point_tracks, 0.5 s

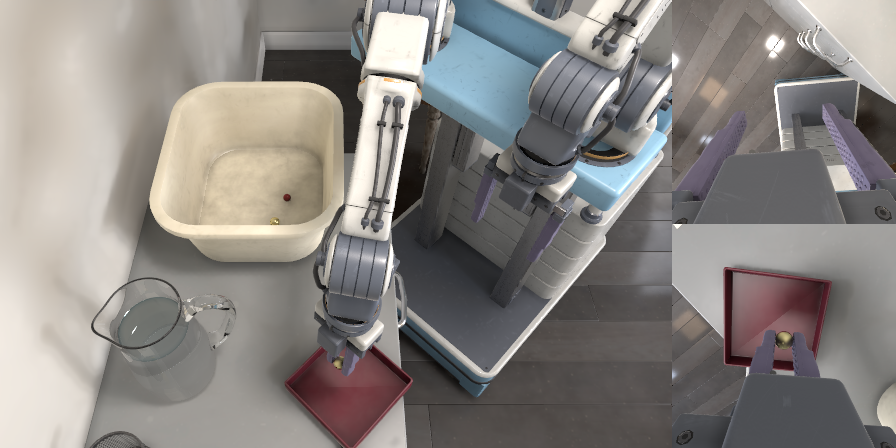R 7 195 742, -7 62 78, -74 -56 38, 17. L 231 11 707, 0 57 82, -71 -58 41, 80. Camera 822, 0 -57 -82
0: (347.4, 319.8, 0.649)
1: (349.6, 368.6, 0.735)
2: (330.2, 351.5, 0.749)
10: (532.5, 173.6, 0.608)
11: (475.1, 210.3, 0.727)
12: (537.1, 253.4, 0.686)

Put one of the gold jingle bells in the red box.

0: (350.2, 341.8, 0.679)
1: (347.6, 383.1, 0.768)
2: (337.4, 373.9, 0.776)
10: (532.4, 173.6, 0.608)
11: (475.0, 210.2, 0.727)
12: (537.0, 253.4, 0.686)
